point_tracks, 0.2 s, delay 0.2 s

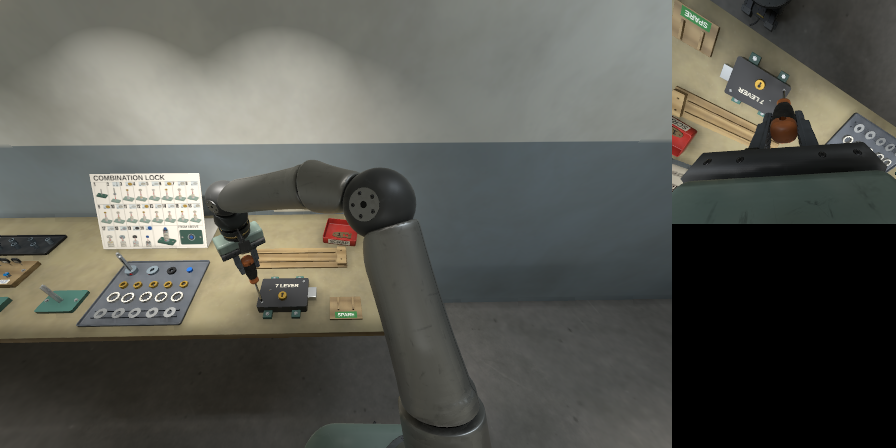R -239 115 689, 2 77 64, -80 40 -46, 31. Camera 751, 0 -76 -65
0: (236.3, 232.4, 0.613)
1: (256.8, 260.6, 0.701)
2: (239.0, 269.4, 0.678)

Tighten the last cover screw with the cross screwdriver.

0: (235.0, 234.0, 0.609)
1: (249.1, 259.9, 0.704)
2: (245.7, 272.0, 0.671)
